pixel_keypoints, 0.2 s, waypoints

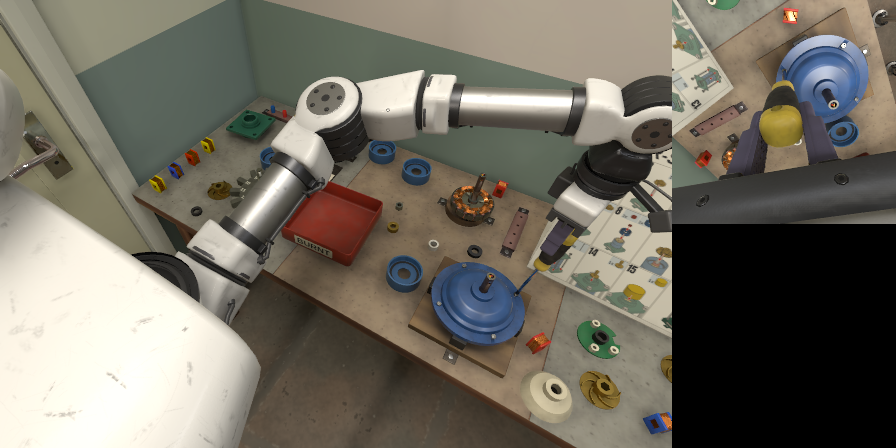R 340 24 583, 0 63 77, -75 52 -42, 30. Base. Camera 1499, -1 -63 -77

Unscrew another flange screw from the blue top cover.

R759442507723513504711534508 B500500500
